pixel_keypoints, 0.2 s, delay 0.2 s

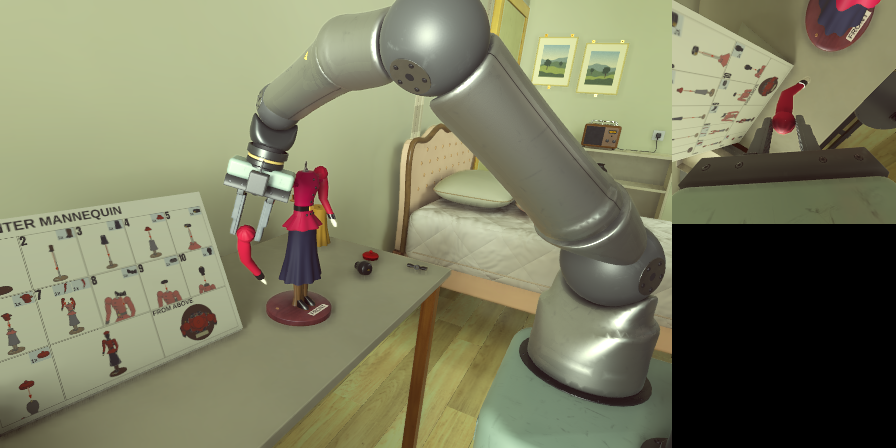R -158 11 780, -30 92 25, 96 28 10, 33. Base. Camera 487, 7 -95 -29

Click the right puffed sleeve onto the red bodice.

R453365596420449552444461548 B500500500
